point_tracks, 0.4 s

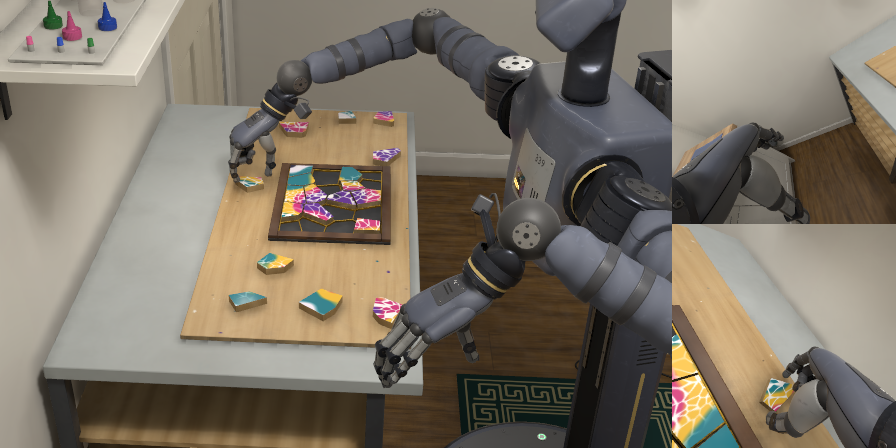R -177 -106 1976, 0 84 54, -93 20 -32, 36, tips 15 12 124, 15 81 125, 6 44 74, -10 41 66, -22 39 59. L 117 173 1187, -1 84 54, 98 -10 17, 96, tips 15 12 123, 21 -106 124, 4 -106 125, -13 -107 122, -28 -104 102. Base. Camera 1867, 1 -84 -54
0: (248.6, 121.4, 1.911)
1: (263.7, 170.3, 1.985)
2: (238.6, 175.1, 1.967)
3: (0.015, 0.012, 0.124)
4: (0.015, 0.081, 0.125)
5: (0.006, 0.044, 0.074)
6: (-0.010, 0.041, 0.066)
7: (-0.022, 0.039, 0.059)
10: (433.2, 282.9, 1.122)
11: (470.7, 353.4, 1.197)
12: (382.6, 365.1, 1.177)
13: (0.015, 0.012, 0.123)
14: (0.021, -0.106, 0.124)
15: (0.004, -0.106, 0.125)
16: (-0.013, -0.107, 0.122)
17: (-0.028, -0.104, 0.102)
base: (0.000, 0.000, 0.000)

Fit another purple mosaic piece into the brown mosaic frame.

0: (248.0, 122.0, 1.913)
1: (262.7, 170.8, 1.987)
2: (237.5, 175.6, 1.968)
7: (-0.021, 0.039, 0.059)
10: (433.8, 283.0, 1.122)
11: (471.1, 353.4, 1.197)
12: (383.0, 365.0, 1.177)
